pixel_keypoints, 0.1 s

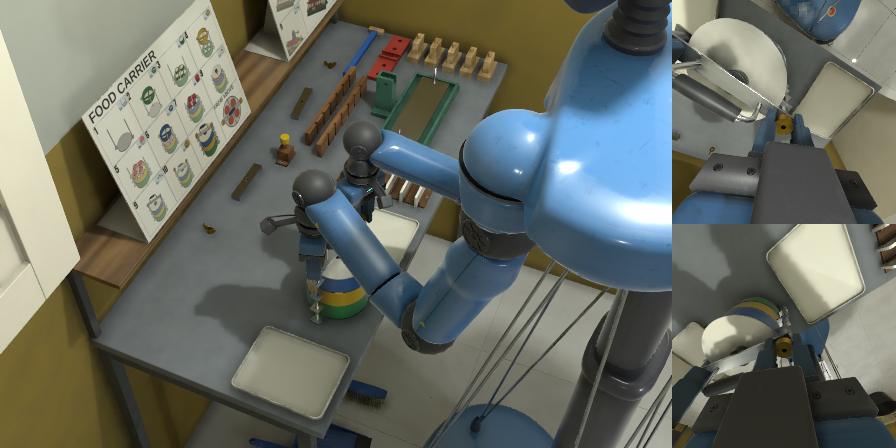R 50 -10 1775, 0 67 74, 75 -49 44, 25. L -40 87 1689, 0 67 74, -12 74 -66, 25. Base. Camera 2315, 0 -67 -74

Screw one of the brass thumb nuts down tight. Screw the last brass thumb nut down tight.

R524431500512501499534481502 L478504500476581497481547503 B500500500
